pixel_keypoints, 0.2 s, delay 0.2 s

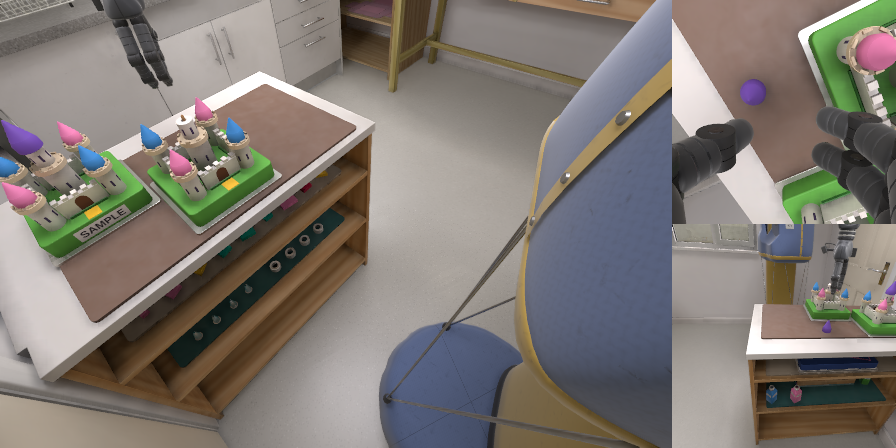R -396 -343 675, 7 63 78, 31 73 -61, 47, tips 0 -36 177, 15 34 179, -15 34 178. Camera 1305, -6 -61 -79

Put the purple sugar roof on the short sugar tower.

R311234643337299625337321628t500500500i500500500m500500500
